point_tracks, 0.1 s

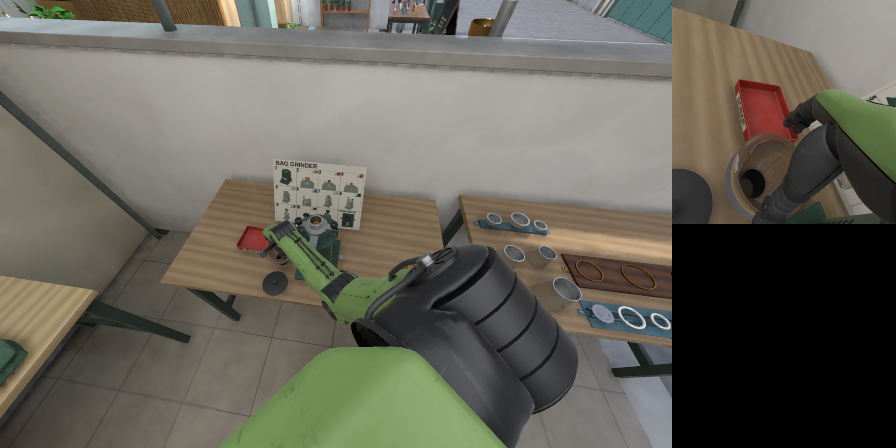R -237 88 883, 0 59 80, -63 -62 46, 96, tips 15 -13 123, 23 106 124, 6 107 125, -10 40 67. Base. Head -40 53. Camera 893, 0 -60 -80
0: (267.6, 227.8, 0.786)
1: (282.7, 255.5, 0.856)
2: (267.6, 235.8, 0.909)
3: (0.015, -0.013, 0.123)
4: (0.023, 0.106, 0.124)
5: (0.006, 0.107, 0.125)
6: (-0.010, 0.040, 0.067)
base: (0.000, 0.000, 0.000)
head: (-0.699, 0.929)

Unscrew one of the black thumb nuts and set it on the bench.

0: (268.0, 226.8, 0.781)
1: (282.7, 254.4, 0.852)
2: (268.4, 235.5, 0.903)
3: (0.015, -0.005, 0.124)
4: (0.023, 0.094, 0.125)
5: (0.006, 0.098, 0.125)
head: (-0.696, 0.929)
